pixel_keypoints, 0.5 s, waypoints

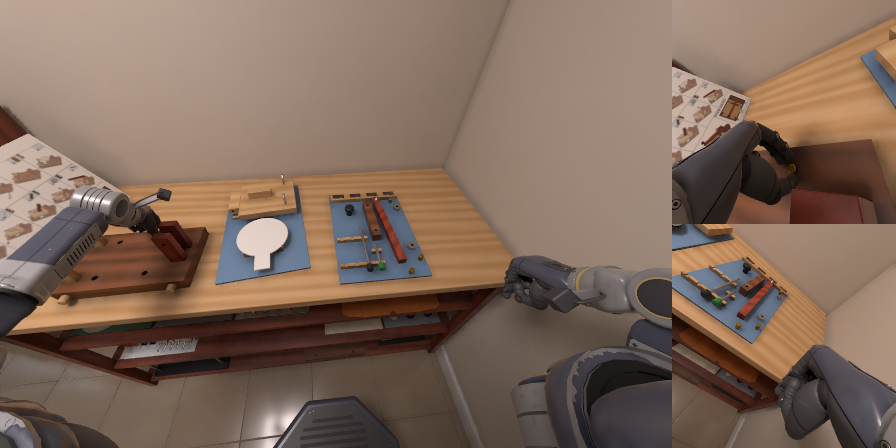R 365 148 471, 0 70 71, -9 -71 70, 0, tips 21 44 80, 17 48 124, 6 44 75, -10 40 66, -22 38 59. L -540 30 683, -1 69 72, 58 59 -56, 21, tips 15 -29 124, 24 -65 126, 6 -65 125, -10 -40 66, -22 -39 59. Base. Camera 573, 0 -70 -72

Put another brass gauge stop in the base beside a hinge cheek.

R709554500t500499500i500500500m500500499r500499500l500500500 L281423376311487384312470401t500500500i500500500m500500500r500500500l500500500 B500500500
